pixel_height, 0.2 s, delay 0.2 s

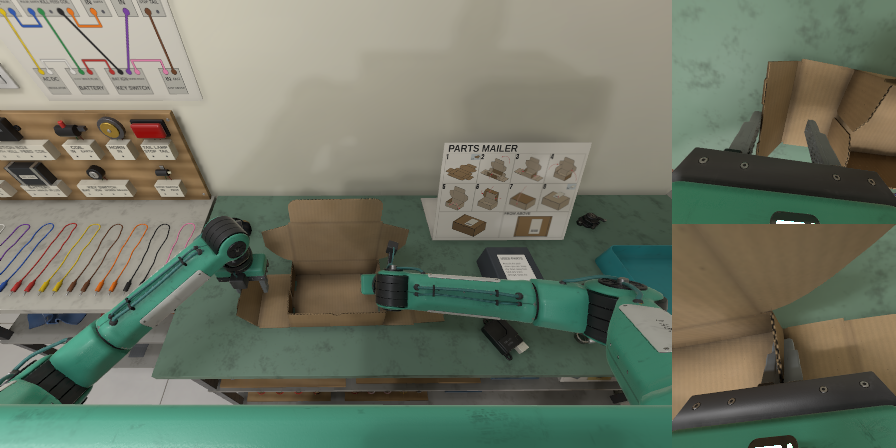R 118 721 399, -1 82 57, 100 0 2, 2. L -213 668 347, 3 100 0, 100 -3 2, 56. Base. Head 0 50. Camera 739, 0 77 64, 100 0 0

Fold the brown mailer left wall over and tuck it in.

R376282003500500500498 L266284081500500498489 B500500500
